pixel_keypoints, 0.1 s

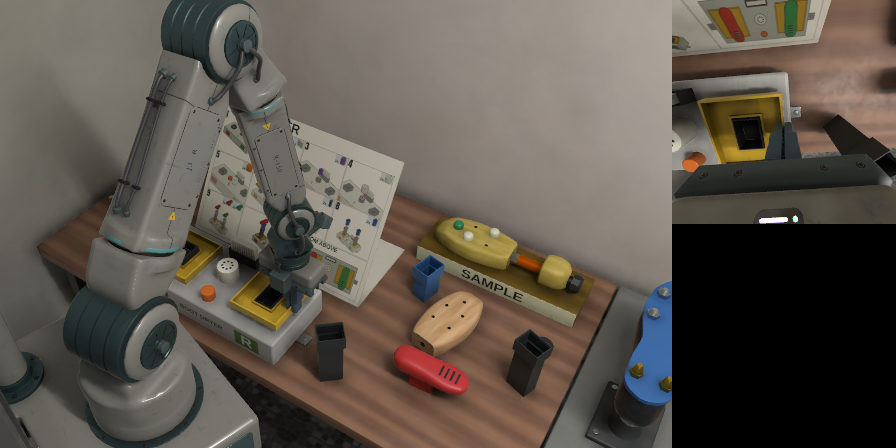R -77 145 1269, -1 73 68, 84 38 -39, 1. Base. Camera 1059, 1 -73 -68

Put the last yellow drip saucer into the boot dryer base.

R455554504454619503461624505 B500500500
